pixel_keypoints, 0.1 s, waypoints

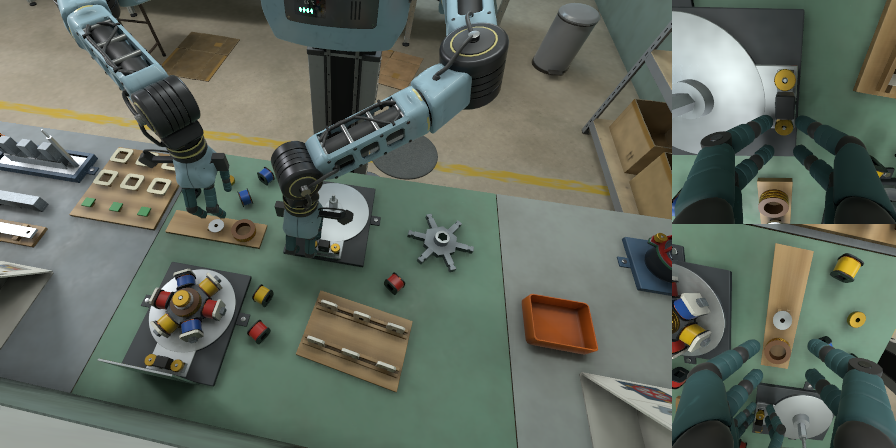R -241 -49 657, 0 53 85, 0 -85 53, 48, tips 19 -32 131, 19 32 131, -19 32 131, -19 -32 131. L -61 36 688, -1 53 85, -18 84 -52, 22, tips 18 19 131, 19 -19 131, -19 -19 131, -19 18 131. Base. Camera 647, 0 -53 -85

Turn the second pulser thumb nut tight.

R358398500375485497382439502t500500500i500500500m500500500r500500500 L463467512467528512470506507t500500500i500501500m500500500r500500500 B500500500
